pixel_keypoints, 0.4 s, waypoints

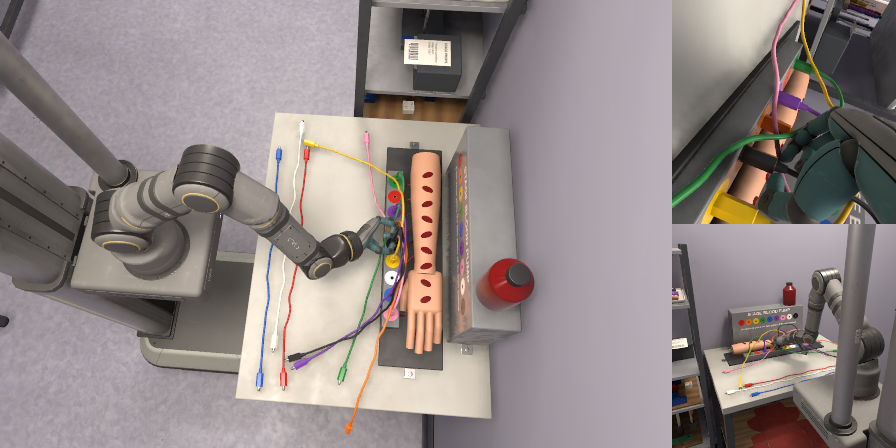R 139 37 1069, 87 33 37, 24 -94 26, 7, tips 15 25 91, 15 53 92, 5 37 62. Base. Camera 1901, -1 -35 -94

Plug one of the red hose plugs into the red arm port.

R506489485551523487553510486t500500500i500500500m500500500 B500500500
